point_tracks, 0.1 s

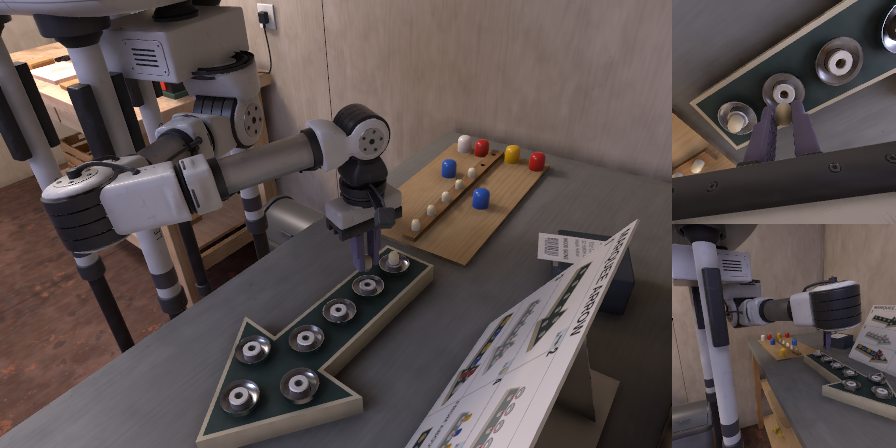R 50 58 785, 7 82 56, -86 34 -39, 17. Base. Camera 597, -7 -82 -56
0: (362.5, 195.6, 0.718)
1: (374.7, 254.3, 0.792)
2: (356.0, 262.6, 0.778)
base: (0.000, 0.000, 0.000)

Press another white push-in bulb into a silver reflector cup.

0: (363.1, 206.1, 0.727)
1: (370.9, 265.0, 0.798)
2: (360.9, 269.5, 0.790)
